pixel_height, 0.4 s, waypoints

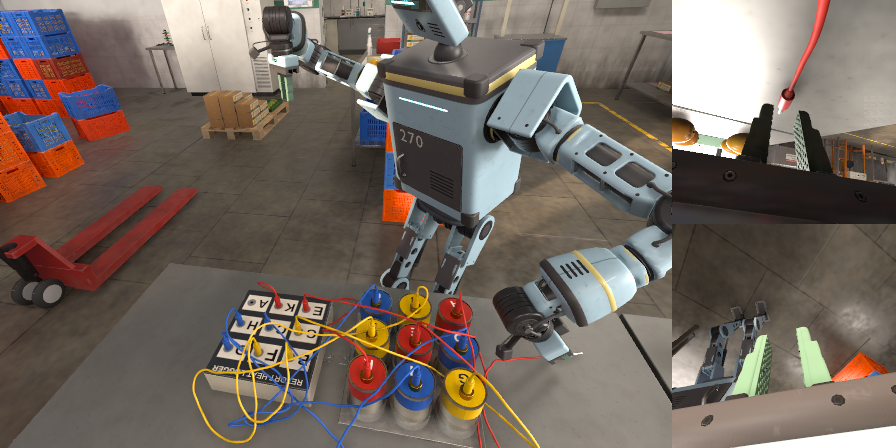R -169 273 1101, 0 100 0, -57 0 82, 26. L 472 672 435, 69 72 7, -8 -2 100, 22. Base. Camera 710, -3 58 81, 100 4 0

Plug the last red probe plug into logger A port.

R286095437 L561352017499501501500 B500500500
